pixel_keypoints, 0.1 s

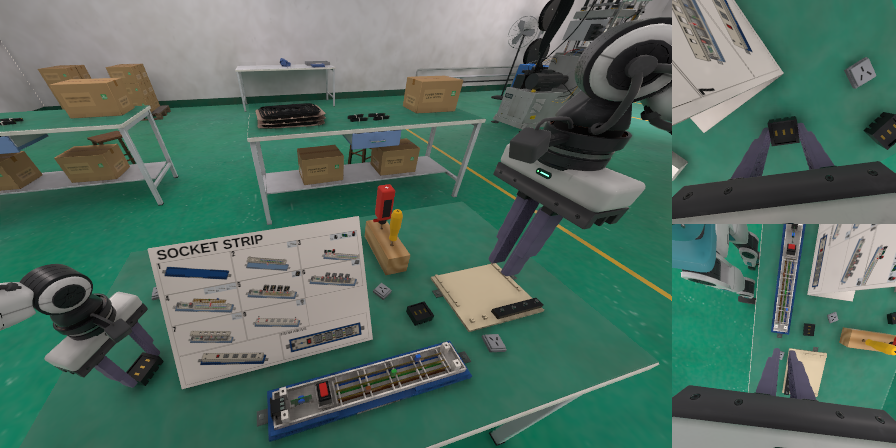R 263 58 382, 0 79 61, -24 -60 77, 16. L -414 301 524, 0 79 61, -22 60 -77, 50. Base. Camera 1387, 0 -79 -61

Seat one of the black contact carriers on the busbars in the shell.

R708454500 L268657472288726483312682470 B500500500
